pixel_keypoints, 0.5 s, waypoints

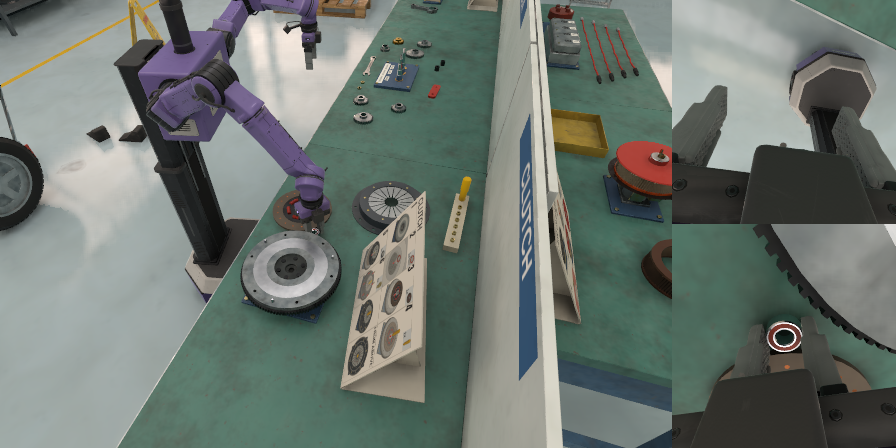R -68 21 1230, 2 69 72, -88 36 -32, 30. L -103 -682 1636, 2 69 73, -10 72 -68, 94. Base. Camera 927, -2 -69 -73

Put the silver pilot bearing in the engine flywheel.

R472442448479485448472489456 L472211500 B500500500
